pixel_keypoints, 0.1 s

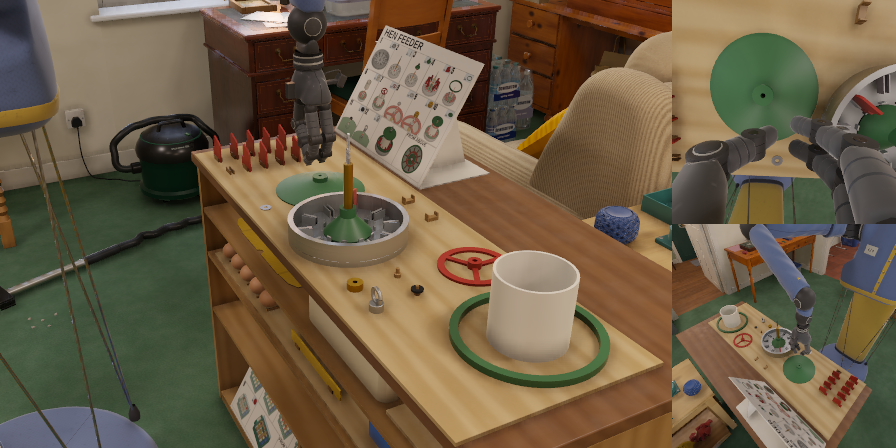R -52 -150 1589, 2 90 43, 46 38 -80, 13, tips 0 -19 177, 15 16 178, -15 17 178. Base. Camera 706, -1 -89 -46

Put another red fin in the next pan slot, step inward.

R457301522458379523459387521t500500500i500500500m500500500
